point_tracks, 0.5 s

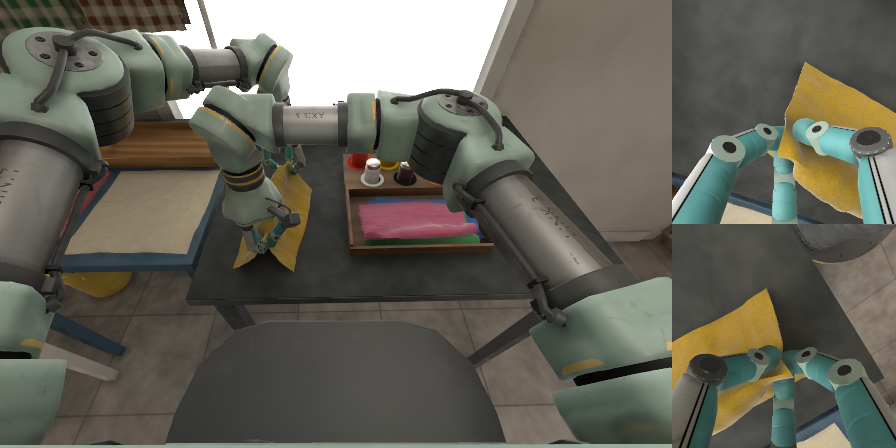R -137 37 529, 0 70 72, -91 29 -28, 2, tips 0 -11 145, 3 2 144, -11 6 144. L -118 -138 674, 1 59 81, 81 47 -35, 3, tips 0 17 145, 1 1 143, -9 -5 144. Base. Head 0 50. Camera 511, 0 -64 -77
0: (249.2, 194.1, 0.443)
1: (269.1, 240.8, 0.532)
2: (257.6, 244.4, 0.525)
3: (0.000, -0.011, 0.145)
4: (0.003, 0.002, 0.144)
5: (-0.011, 0.006, 0.144)
10: (278.2, 123.2, 0.577)
11: (290.3, 168.3, 0.670)
12: (283.2, 164.5, 0.678)
13: (0.000, 0.017, 0.145)
14: (0.001, 0.001, 0.143)
15: (-0.009, -0.005, 0.144)
base: (0.000, 0.000, 0.000)
head: (-0.001, 0.873)

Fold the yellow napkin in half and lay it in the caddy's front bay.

0: (252.1, 162.3, 0.390)
1: (273.6, 220.2, 0.479)
2: (262.5, 224.4, 0.472)
3: (0.000, -0.006, 0.143)
4: (-0.004, -0.002, 0.140)
5: (-0.004, 0.003, 0.141)
10: (273.1, 91.8, 0.525)
11: (287.0, 145.0, 0.619)
12: (279.9, 142.2, 0.625)
13: (0.000, 0.012, 0.143)
14: (-0.006, 0.003, 0.139)
15: (-0.002, -0.002, 0.141)
base: (0.000, 0.000, 0.001)
